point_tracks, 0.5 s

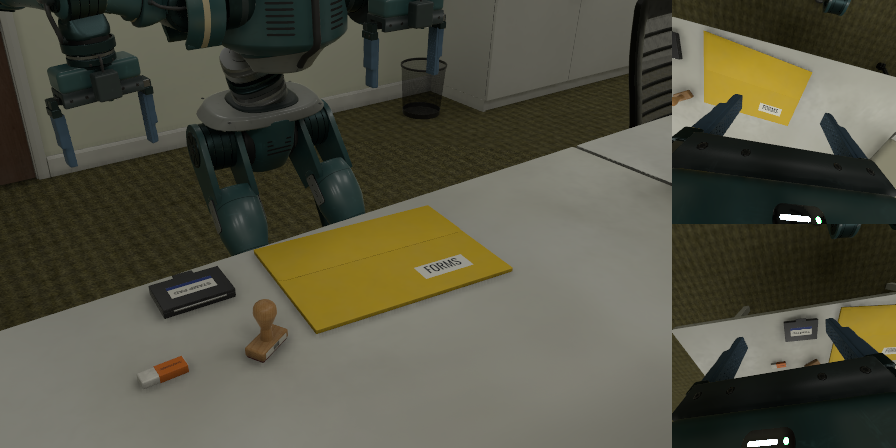R -319 -113 958, 5 87 49, 79 -34 51, 110. L 105 -237 1053, 0 87 49, 84 -27 48, 110. Camera 584, 0 -87 -49
0: (91.5, 60.9, 0.898)
1: (66.1, 157.3, 0.924)
2: (153.4, 131.5, 0.991)
10: (405.7, -8.1, 0.994)
11: (433.8, 65.1, 1.084)
12: (368.4, 78.5, 1.022)

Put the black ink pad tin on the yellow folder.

0: (83.9, 118.3, 0.918)
1: (74.3, 215.8, 0.940)
2: (144.7, 173.7, 1.024)
10: (405.7, -8.3, 0.994)
11: (433.8, 64.9, 1.084)
12: (368.4, 78.4, 1.022)
